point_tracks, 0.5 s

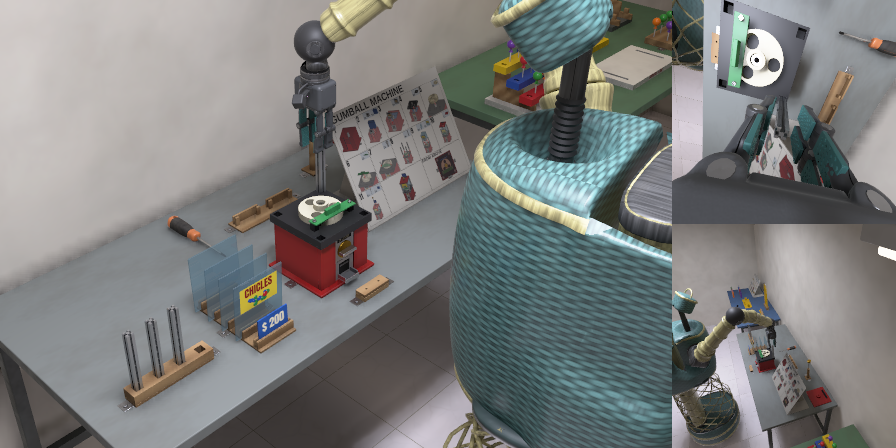R -44 -189 1923, 0 82 57, -71 -40 58, 32. Base. Camera 1191, 0 -83 -55
0: (314.3, 89.1, 1.855)
1: (323.3, 142.1, 1.908)
2: (307.1, 134.1, 1.938)
base: (0.000, 0.000, 0.000)

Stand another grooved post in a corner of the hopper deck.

0: (301.5, 80.8, 1.797)
1: (313.8, 135.6, 1.850)
2: (292.1, 127.8, 1.879)
